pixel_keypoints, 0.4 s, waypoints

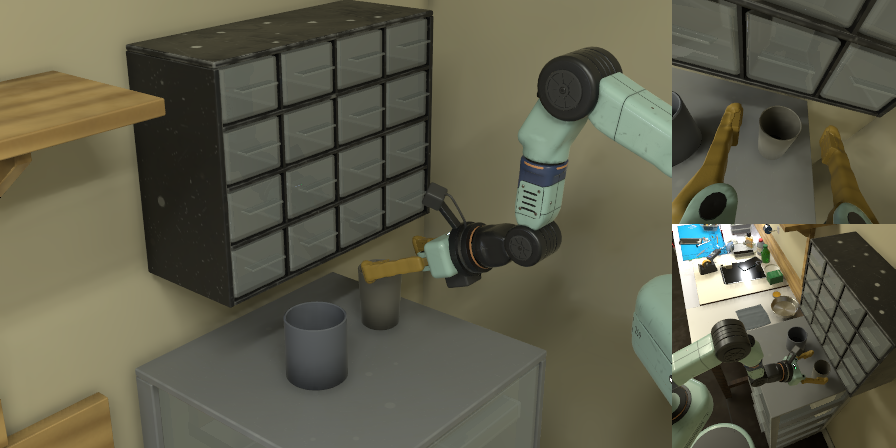R 84 47 1307, -68 12 72, 67 -29 68, 95. Camera 1531, -2 -92 -38

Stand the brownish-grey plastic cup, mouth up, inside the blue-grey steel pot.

R611543518522573521567539513
